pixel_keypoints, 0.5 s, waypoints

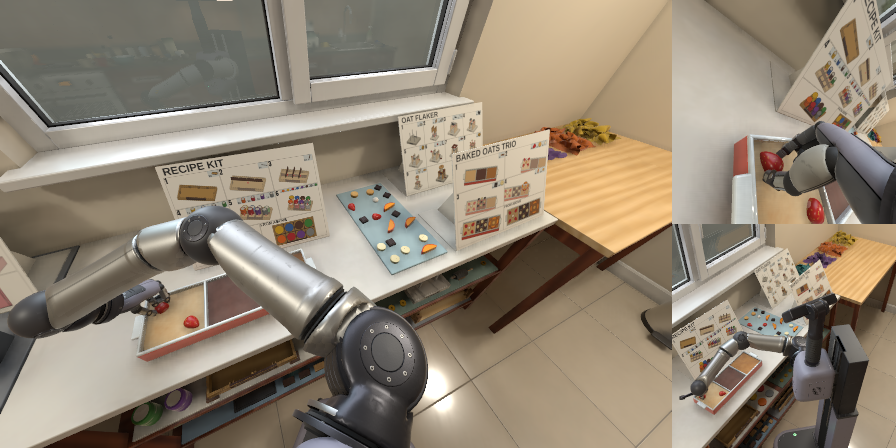R -427 197 542, 0 71 71, 38 -66 65, 11, tips 13 22 105, 12 55 106, 6 38 54, -8 36 48. Base. Head -67 45. Camera 572, 0 -70 -71

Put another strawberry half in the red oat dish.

R291580499316632494331609505t500495500i500507500m500499501r500499503 B500500501
